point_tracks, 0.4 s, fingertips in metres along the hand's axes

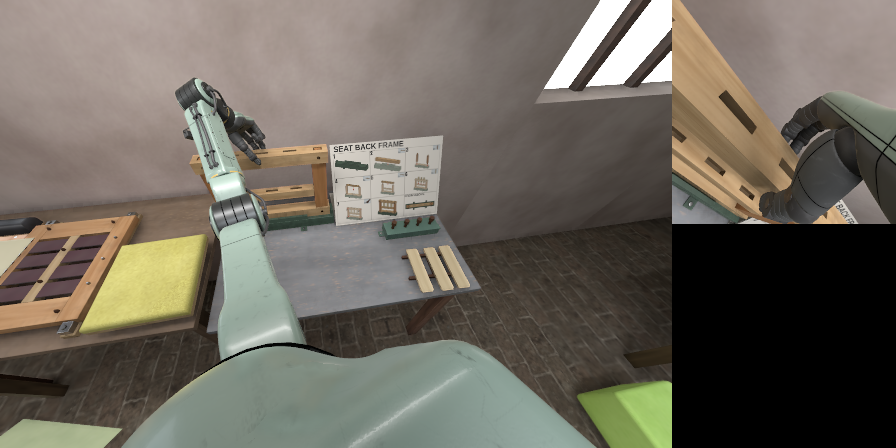R -276 -247 800, 44 61 66, -12 -69 72, 62, tips 20 16 149, 31 97 150, 8 97 150, -13 49 79. Base. Head -40 50. Camera 833, 0 -64 -77
0: (232.9, 123.3, 0.721)
1: (256.0, 159.3, 0.771)
2: (259.1, 148.6, 0.830)
3 thumb: (0.020, 0.016, 0.149)
4 index: (0.031, 0.097, 0.150)
5 middle: (0.008, 0.097, 0.150)
6 ring: (-0.013, 0.049, 0.079)
base: (0.000, 0.000, 0.000)
head: (-0.698, 0.872)

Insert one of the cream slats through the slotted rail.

0: (229.1, 119.1, 0.710)
1: (252.8, 155.9, 0.760)
2: (256.1, 145.3, 0.819)
3 thumb: (0.020, 0.015, 0.149)
5 middle: (0.008, 0.098, 0.150)
head: (-0.696, 0.872)
